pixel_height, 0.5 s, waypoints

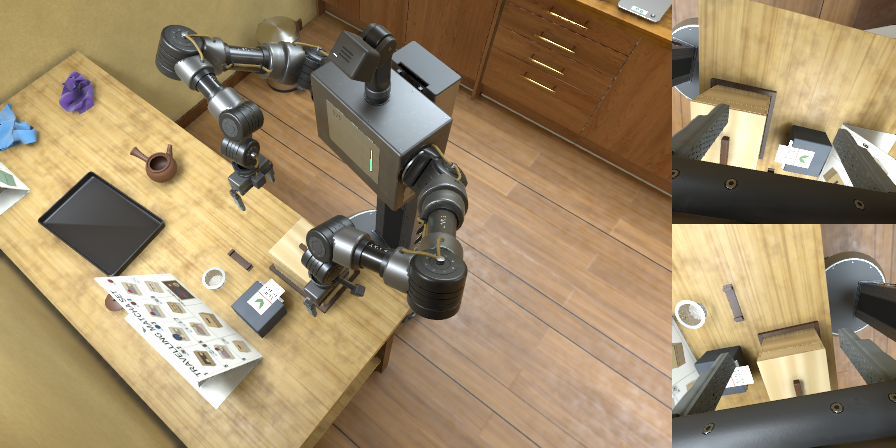R -284 1171 724, 0 100 1, 64 0 77, 110. L -76 1171 415, -1 100 0, -65 0 -76, 110. Base. Camera 1453, -4 88 47, 100 5 0

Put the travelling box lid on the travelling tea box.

done
